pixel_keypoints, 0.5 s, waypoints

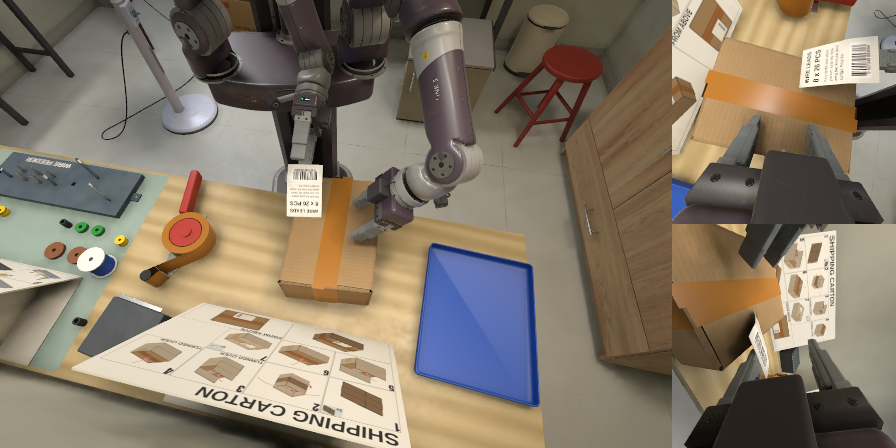R -70 -131 629, -13 98 -13, -6 -14 -99, 66. L 48 -11 616, -55 35 75, 8 -88 47, 65. Base. Camera 680, -1 -48 -88

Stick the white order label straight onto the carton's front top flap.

R474323500468414500461393500 L561465540522474533520528534 B500500500
